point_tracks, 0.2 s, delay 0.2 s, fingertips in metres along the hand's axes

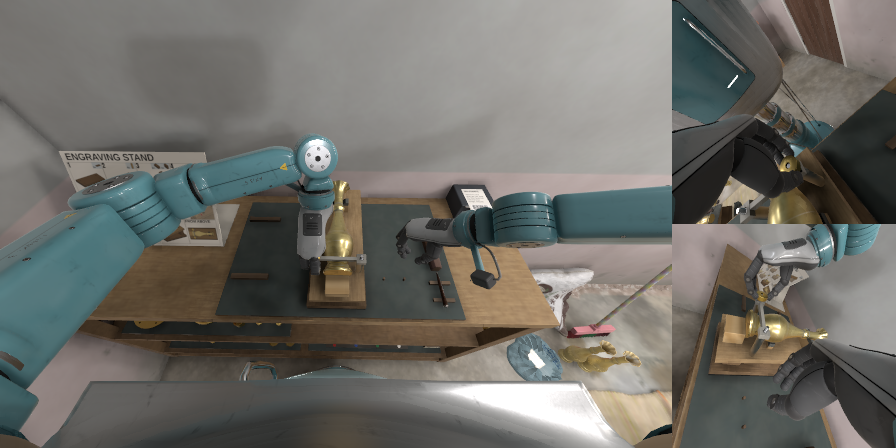R 172 71 504, 0 61 79, -76 -52 40, 16, tips 16 31 124, 24 62 125, 7 62 125. L -50 69 498, 1 47 88, 1 -88 47, 21, tips 18 -29 124, 24 -65 125, 6 -65 125. Base. Head 0 52. Camera 644, 0 -61 -79
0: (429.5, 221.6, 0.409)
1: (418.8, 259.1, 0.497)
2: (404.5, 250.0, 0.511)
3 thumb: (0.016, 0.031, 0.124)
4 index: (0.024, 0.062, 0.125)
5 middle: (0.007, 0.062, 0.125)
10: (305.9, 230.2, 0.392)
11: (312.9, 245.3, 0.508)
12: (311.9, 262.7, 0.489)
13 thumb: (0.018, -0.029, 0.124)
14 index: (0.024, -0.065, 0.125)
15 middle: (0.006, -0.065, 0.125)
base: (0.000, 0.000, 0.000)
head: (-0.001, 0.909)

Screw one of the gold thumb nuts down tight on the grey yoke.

0: (429.8, 221.7, 0.409)
1: (419.0, 259.3, 0.497)
2: (404.5, 250.0, 0.511)
3 thumb: (0.015, 0.030, 0.124)
10: (305.9, 230.0, 0.392)
11: (315.1, 248.7, 0.504)
12: (309.8, 258.9, 0.493)
13 thumb: (0.017, -0.059, 0.112)
14 index: (0.022, -0.051, 0.120)
15 middle: (0.006, -0.051, 0.119)
